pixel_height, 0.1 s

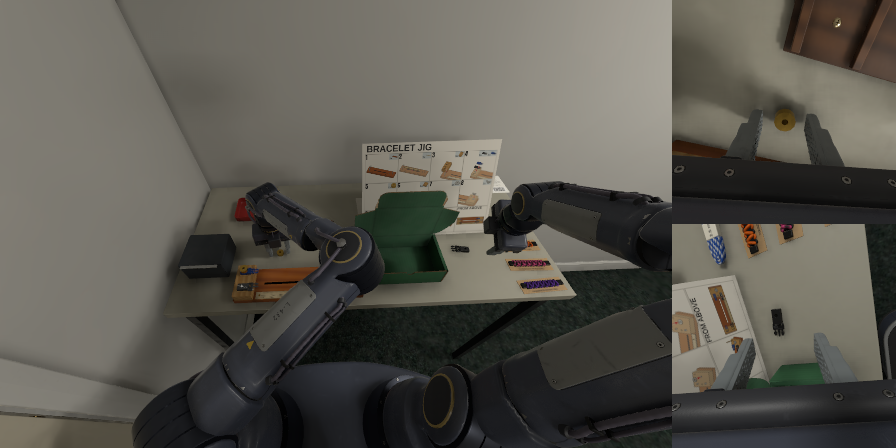R 401 533 395, 16 93 32, -13 34 -93, 59. L -178 668 451, 0 100 0, 98 0 22, 43. Base. Head -3 50. Camera 689, 0 77 64, 100 0 0

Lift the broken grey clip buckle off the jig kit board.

R486233144486497507500 L276243057500500500500
